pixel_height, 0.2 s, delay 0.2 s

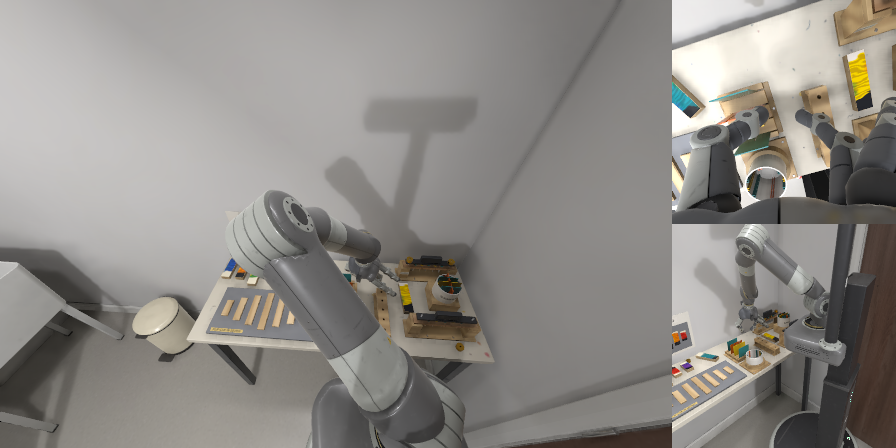R 116 770 529, 12 96 27, 92 0 -39, 36, tips 0 -33 175, 30 123 158, 0 26 177, -30 124 158. Base. Camera 922, 0 67 74, 100 0 0

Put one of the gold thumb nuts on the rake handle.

R340268139506514498503t500501501i500501498m500504502r500501499 B500500500
